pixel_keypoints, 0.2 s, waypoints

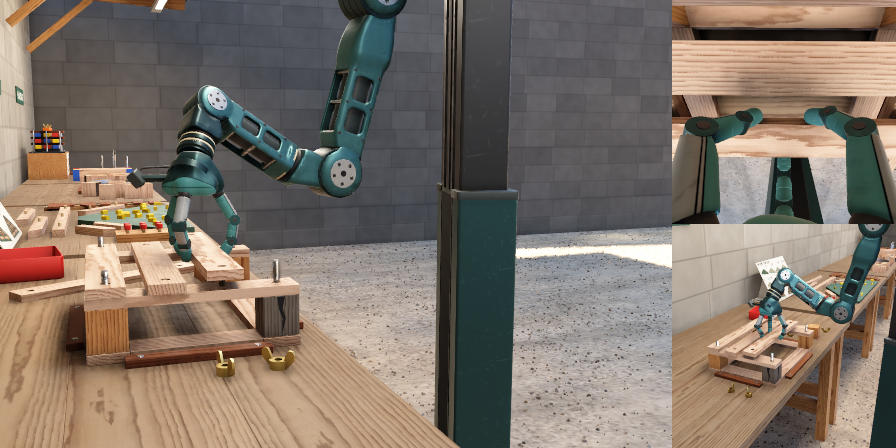R -232 43 1168, 1 99 12, 18 -12 98, 62, tips 0 -37 151, 31 18 151, -39 23 152. Base. Camera 306, 0 -99 -13

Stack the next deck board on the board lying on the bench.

R357409498351522505367513493t500505499i491495497m517491496 B500500500
